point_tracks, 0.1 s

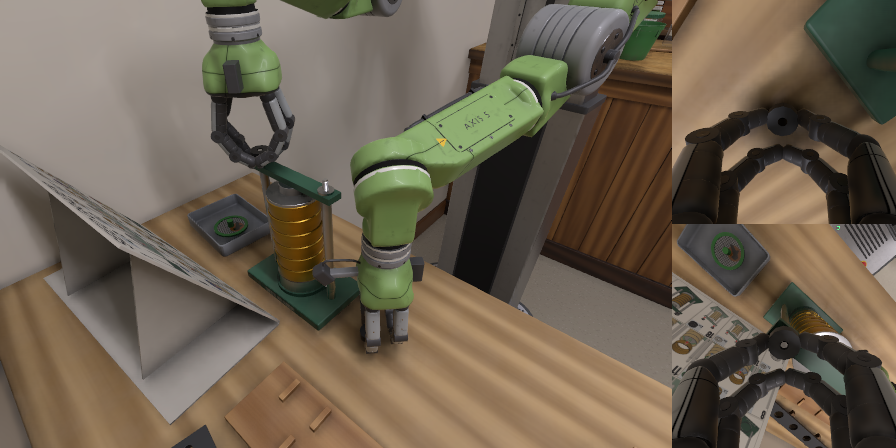R -112 -98 511, 3 79 61, 100 -2 -3, 23, tips 18 -19 147, 18 20 147, -18 6 142, -18 -5 141. L 66 155 531, 3 80 60, -5 -60 80, 23, tips 19 18 147, 18 -21 147, -18 -6 142, -18 5 142. Camera 464, -3 -80 -60
0: (240.6, 64.8, 0.438)
1: (241.4, 154.6, 0.511)
2: (271.7, 154.0, 0.510)
3: (0.018, -0.019, 0.147)
4: (0.018, 0.020, 0.147)
5: (-0.018, 0.006, 0.142)
6: (-0.018, -0.005, 0.141)
10: (383.4, 269.5, 0.459)
11: (377.3, 316.2, 0.548)
12: (381.6, 340.3, 0.514)
13: (0.019, 0.018, 0.147)
14: (0.018, -0.021, 0.147)
15: (-0.018, -0.006, 0.142)
16: (-0.018, 0.005, 0.142)

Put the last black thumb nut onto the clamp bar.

0: (234.0, 64.2, 0.440)
1: (243.0, 151.4, 0.519)
2: (258.1, 155.7, 0.507)
3: (0.018, -0.001, 0.140)
4: (0.018, -0.007, 0.136)
5: (-0.018, -0.003, 0.137)
6: (-0.018, 0.004, 0.137)
10: (383.4, 269.6, 0.459)
11: (378.0, 320.2, 0.542)
12: (380.8, 336.0, 0.520)
13: (0.019, -0.002, 0.139)
14: (0.018, 0.007, 0.135)
15: (-0.018, 0.005, 0.136)
16: (-0.018, -0.007, 0.135)
